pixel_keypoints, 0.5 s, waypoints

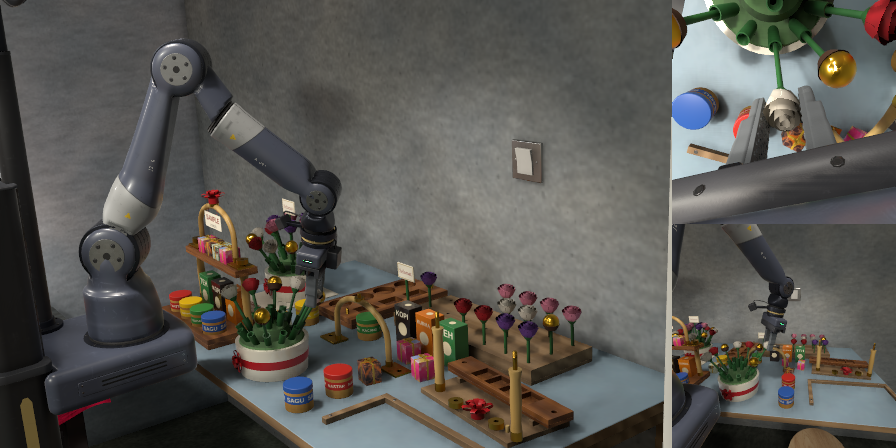R -42 142 1715, -6 90 44, 30 -40 86, 27. Base. Camera 1557, -7 -97 -25

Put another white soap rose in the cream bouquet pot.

R476542508469629509475614506 B500500500
